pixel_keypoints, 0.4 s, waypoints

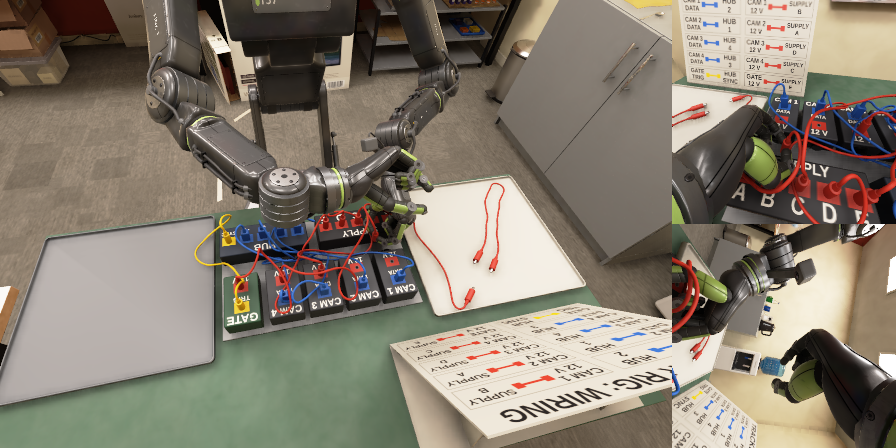R 138 -43 503, 90 41 15, 34 -87 35, 13, tips 15 27 124, 15 67 125, 6 43 74, -10 41 66, -22 39 59. L 85 34 680, -49 78 40, -64 -63 44, 2, tips 18 -32 108, 18 -55 110, 6 -45 63, -10 -43 56, -22 -42 51. Base. Camera 625, 5 -56 -82

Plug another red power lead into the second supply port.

R518409500582469501587447498t500500500i500500500m500500500r500500500l500500500 L572453499537517495543524500t500491494i502512492m500501501r500500500l500500500 B500501500
